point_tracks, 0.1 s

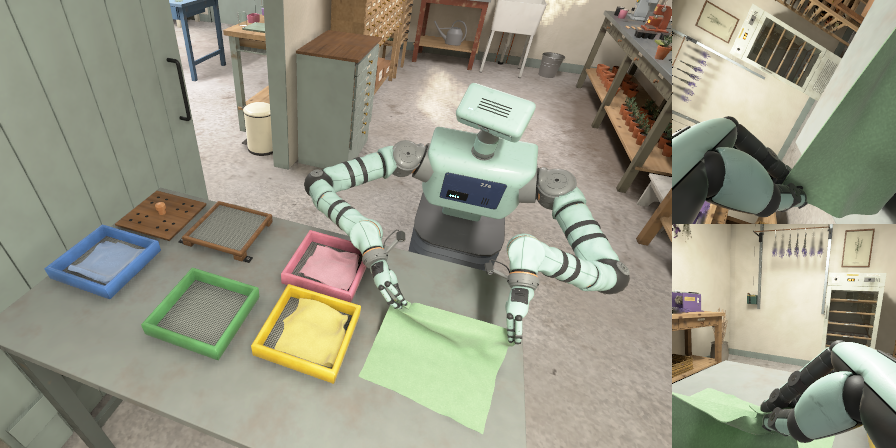R 160 191 951, 58 82 4, -33 28 -90, 0, tips 11 33 105, 19 39 104, 3 39 106. L 398 257 885, 4 96 26, 41 -25 87, 0, tips 12 -32 105, 16 -41 105, 3 -42 105. Base. Camera 858, 4 -77 -63
0: (372.5, 261.8, 0.945)
1: (401.6, 300.0, 0.960)
2: (400.1, 303.8, 0.941)
3: (0.011, 0.033, 0.105)
4: (0.019, 0.039, 0.104)
5: (0.003, 0.039, 0.106)
10: (515.7, 287.9, 0.854)
11: (511.3, 334.6, 0.893)
12: (511.1, 339.1, 0.876)
13: (0.012, -0.032, 0.105)
14: (0.016, -0.041, 0.105)
15: (0.003, -0.042, 0.105)
base: (0.000, 0.000, 0.000)

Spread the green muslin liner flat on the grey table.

0: (375.1, 260.0, 0.968)
1: (402.7, 297.7, 0.983)
2: (401.1, 301.5, 0.965)
3: (0.014, 0.049, 0.099)
4: (0.017, 0.032, 0.101)
5: (0.004, 0.033, 0.103)
10: (513.1, 287.6, 0.874)
11: (509.1, 333.5, 0.913)
12: (508.7, 337.8, 0.896)
13: (0.014, -0.050, 0.099)
14: (0.016, -0.030, 0.101)
15: (0.003, -0.036, 0.103)
